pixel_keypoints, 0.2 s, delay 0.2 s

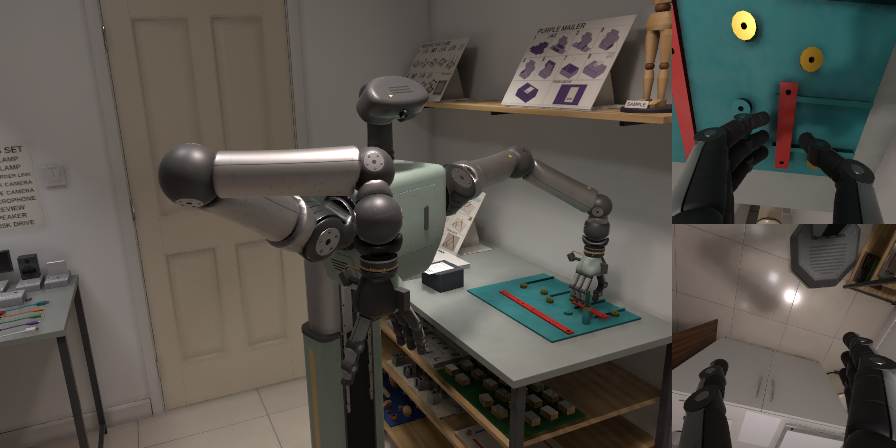R 74 217 879, 5 96 27, 75 -21 63, 126, tips 0 -75 145, 23 74 147, 0 74 147, -23 74 147. L 814 239 1737, 2 97 25, 94 -10 34, 33, tips 0 26 144, 23 -25 146, 0 -25 146, -23 -25 147. Base. Camera 800, -5 -96 -27

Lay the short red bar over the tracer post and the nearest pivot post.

R542595500 L753561502757611503742616501t500500500i500500500m500500500r500500500 B500500500
